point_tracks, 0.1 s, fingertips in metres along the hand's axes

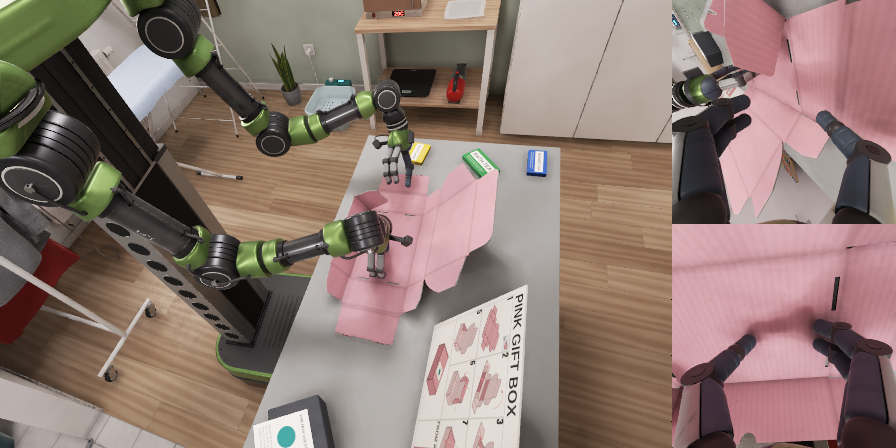R 123 94 1017, 19 60 77, -29 79 -54, 63, tips 0 -40 146, 12 40 147, -12 40 147. L 184 -125 1098, 1 100 -4, 61 3 79, 73, tips 0 46 146, 12 -44 146, -12 -44 146. Base. Camera 1769, -19 -60 -78
0: (376.6, 232.0, 0.924)
1: (385.0, 245.7, 1.039)
2: (377.9, 272.1, 0.994)
3 thumb: (0.000, -0.040, 0.146)
4 index: (0.012, 0.040, 0.147)
5 middle: (-0.012, 0.040, 0.147)
10: (398.9, 137.5, 1.102)
11: (406.9, 181.1, 1.134)
12: (391.5, 177.3, 1.061)
13 thumb: (0.000, 0.046, 0.146)
14 index: (0.012, -0.044, 0.146)
15 middle: (-0.012, -0.044, 0.146)
base: (0.000, 0.000, 0.000)

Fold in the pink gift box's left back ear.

0: (377.0, 235.7, 0.935)
1: (385.2, 248.3, 1.051)
2: (378.0, 275.3, 1.005)
3 thumb: (0.000, -0.044, 0.146)
4 index: (0.012, 0.039, 0.147)
5 middle: (-0.012, 0.037, 0.148)
10: (405.5, 138.7, 1.101)
11: (415.9, 181.7, 1.133)
12: (398.2, 179.4, 1.065)
13 thumb: (0.000, 0.045, 0.146)
14 index: (0.012, -0.044, 0.147)
15 middle: (-0.012, -0.044, 0.147)
